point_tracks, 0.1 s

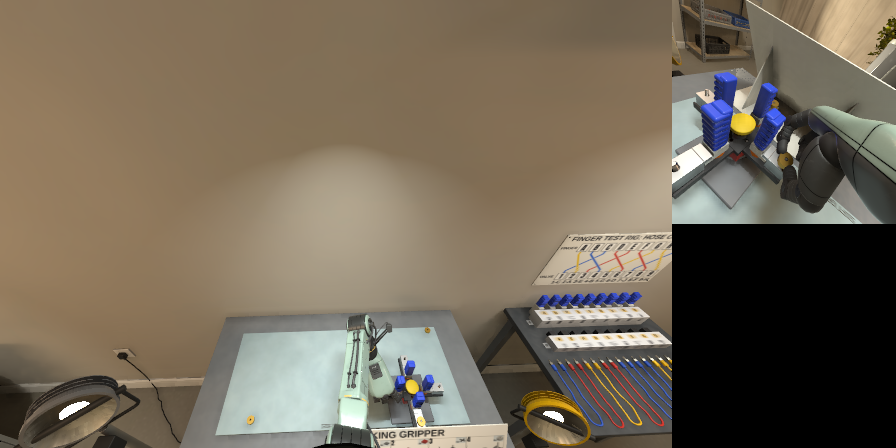R 168 573 842, 17 76 62, 28 57 -77, 2, tips 10 41 129, 35 69 130, 8 54 83, -14 50 75. Base. Camera 1071, 0 -80 -60
0: (381.8, 375.4, 0.767)
1: (382.1, 384.9, 0.850)
2: (384.8, 391.8, 0.833)
3: (0.010, 0.041, 0.129)
4: (0.035, 0.069, 0.130)
5: (0.008, 0.054, 0.083)
6: (-0.014, 0.050, 0.075)
base: (0.000, 0.000, 0.000)

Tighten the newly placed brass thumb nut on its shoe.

0: (382.0, 375.7, 0.766)
1: (382.4, 385.4, 0.849)
2: (384.8, 391.7, 0.833)
3: (0.017, 0.045, 0.126)
4: (0.030, 0.064, 0.127)
6: (-0.013, 0.050, 0.075)
